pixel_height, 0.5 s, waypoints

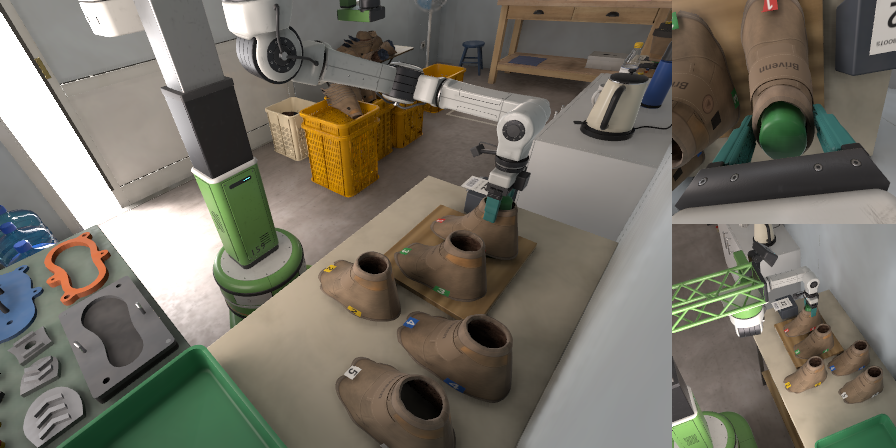R 361 555 693, -1 100 1, 69 0 73, 76. Base. Camera 701, -6 63 77, 100 9 0

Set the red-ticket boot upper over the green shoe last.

R496210139500500500498 B500500500
